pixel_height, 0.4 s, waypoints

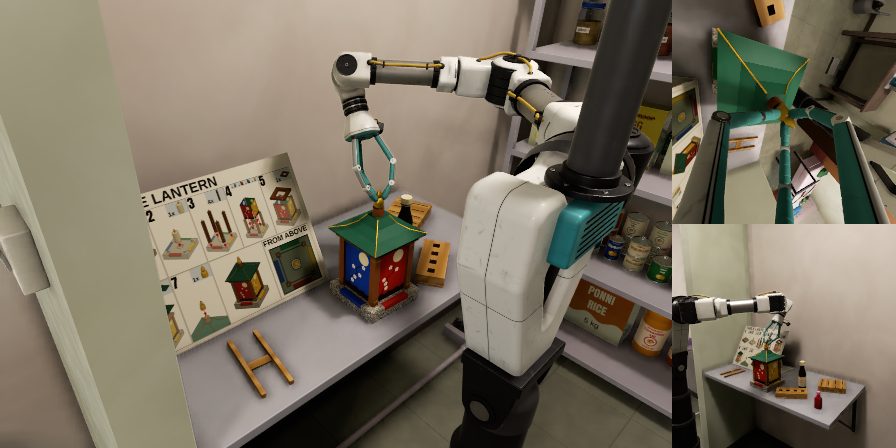R 102 516 1014, 24 83 -50, 32 -56 -76, 12, tips 0 -12 197, 11 8 199, -9 7 199. Base. Camera 808, 0 50 86, 100 -1 0

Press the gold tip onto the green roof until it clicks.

R376202275500500500523t500525490i464478481m535478481 B500500500
